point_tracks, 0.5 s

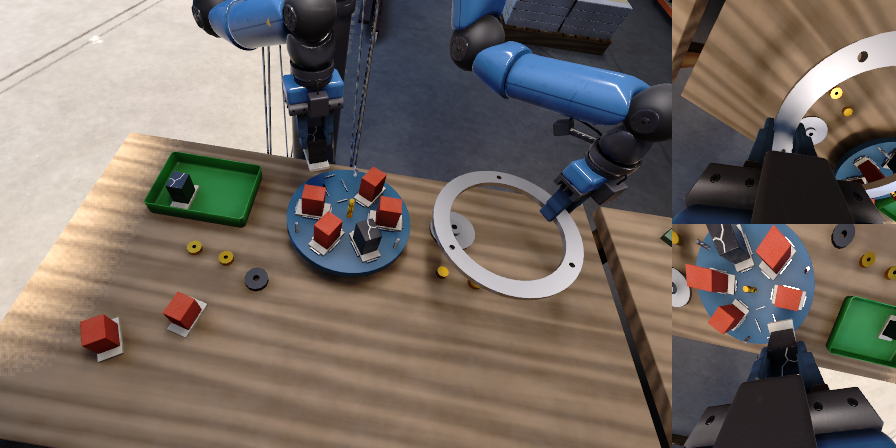R -40 -165 667, -2 61 80, -96 20 -17, 35. L 416 -27 653, -8 54 84, -92 28 -27, 29. Base. Camera 673, 8 -55 -83
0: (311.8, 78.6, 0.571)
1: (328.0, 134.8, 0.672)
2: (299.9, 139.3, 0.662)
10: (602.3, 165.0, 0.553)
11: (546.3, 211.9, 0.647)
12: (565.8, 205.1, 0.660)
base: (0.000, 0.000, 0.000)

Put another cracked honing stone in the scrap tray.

0: (234.8, 81.9, 0.586)
1: (256.2, 136.4, 0.688)
2: (232.7, 135.8, 0.683)
10: (603.7, 163.4, 0.552)
11: (548.8, 210.1, 0.646)
12: (563.8, 205.0, 0.657)
